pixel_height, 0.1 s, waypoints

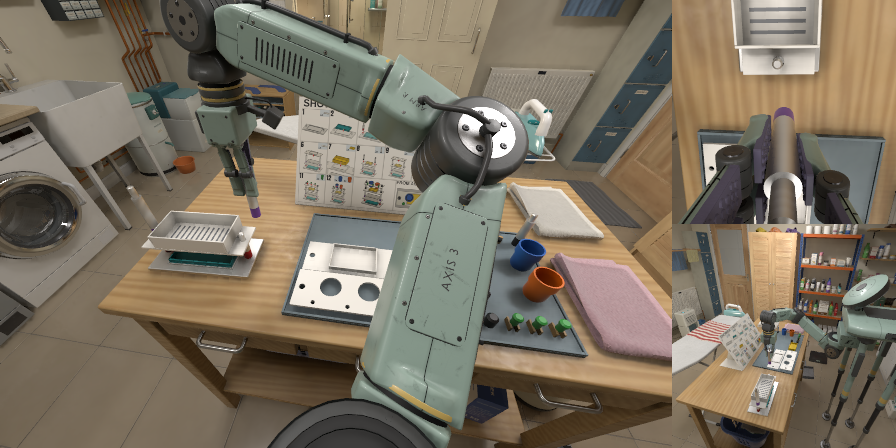R -167 276 415, 0 100 -1, 11 1 99, 17. Base. Head 8 42. Camera 492, 0 68 74, 100 0 0

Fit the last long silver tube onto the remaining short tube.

R226190202501499500491 B500500500 E504498
